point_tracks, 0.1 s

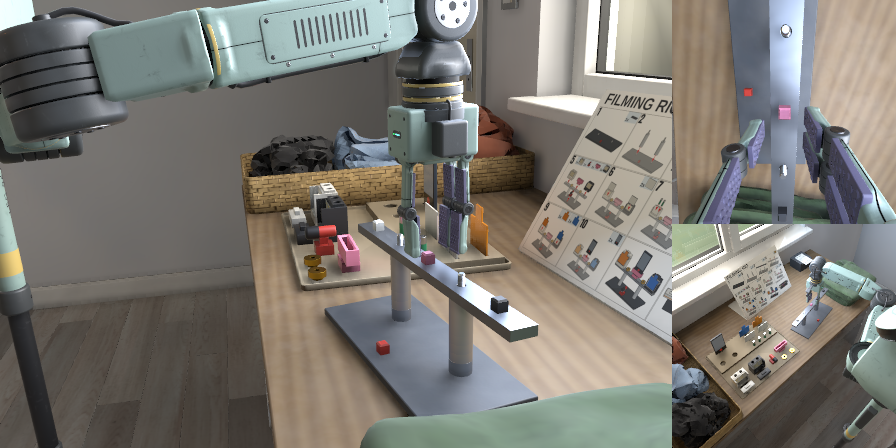R 109 14 712, 5 95 29, 94 -15 32, 38. Base. Camera 376, -5 -96 -29
0: (431.5, 130.0, 0.676)
1: (408.8, 239.7, 0.702)
2: (454.0, 232.0, 0.721)
base: (0.000, 0.000, 0.000)

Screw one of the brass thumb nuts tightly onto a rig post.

0: (412.9, 109.2, 0.698)
1: (392.8, 217.1, 0.721)
2: (434.4, 208.9, 0.745)
